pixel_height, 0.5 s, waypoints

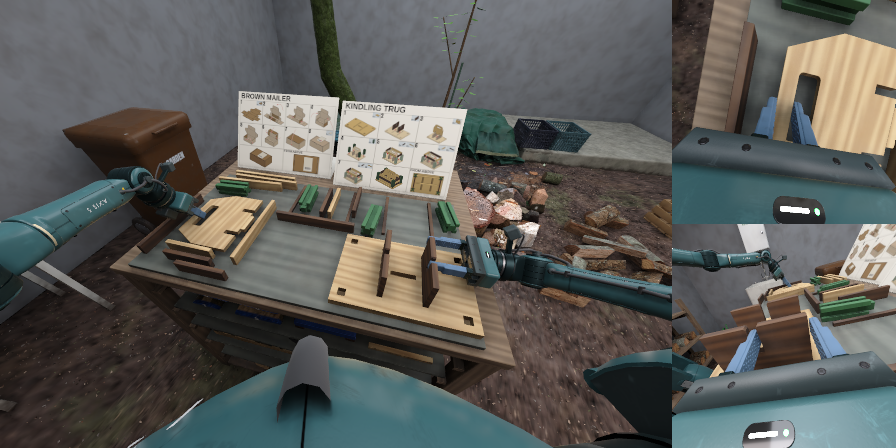R 227 406 337, -97 0 25, 25 0 97, 68. L -431 452 530, 11 87 48, 97 1 -23, 22. Base. Head -6 43. Camera 492, 0 68 73, 100 0 0

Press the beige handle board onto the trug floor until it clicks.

R432252086 L193207064500500499478
